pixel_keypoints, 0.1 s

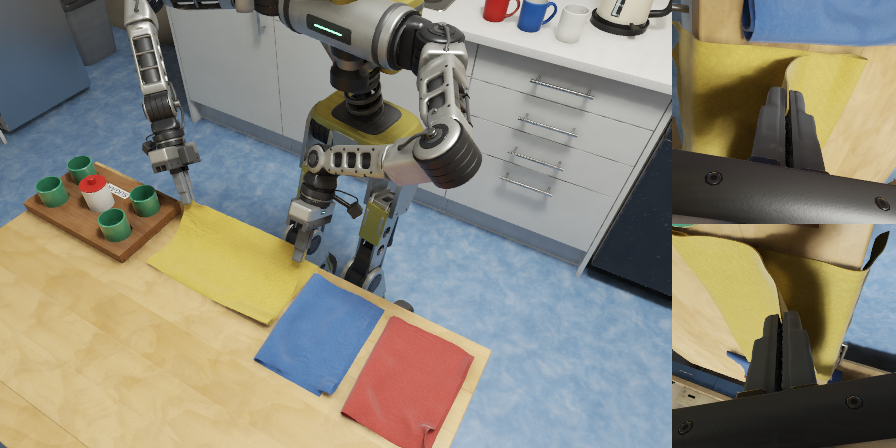R -337 -58 1175, 24 95 19, 37 -27 89, 2. L -76 65 1074, -27 91 31, -43 17 -88, 2. Base. Camera 1691, 1 -69 -72

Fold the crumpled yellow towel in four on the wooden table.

R342386515354462515358461509 L482466517463546514467544509 B500500500
